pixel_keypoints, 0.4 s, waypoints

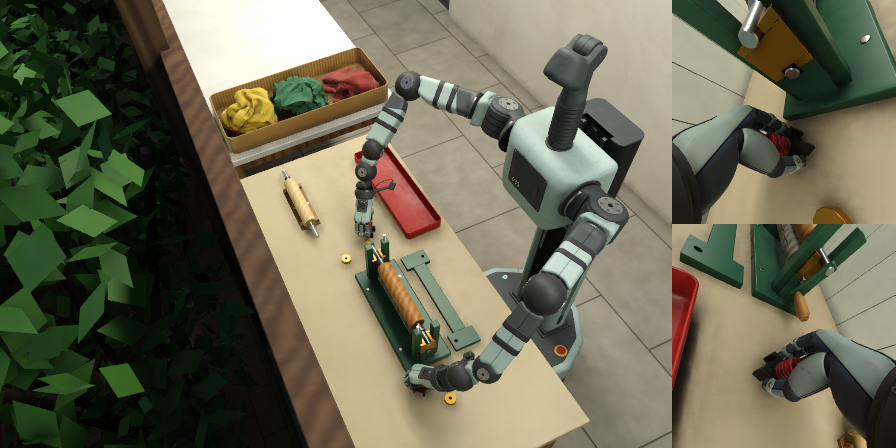R 108 18 1845, 16 63 76, -29 76 -58, 29, tips 13 17 104, 18 59 106, 3 59 105, -10 59 102. L 232 432 1509, 7 62 78, 88 33 -34, 29, tips 13 -17 104, 18 -58 105, 3 -58 105, -11 -57 103. Base. Camera 1487, -9 -62 -78

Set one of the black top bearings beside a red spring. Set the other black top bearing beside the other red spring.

R527470499533496501529516498t500497500i500503500m500503500r500503500 L586708499593742498575729500t500502500i500498500m500498500r500499500 B500500500
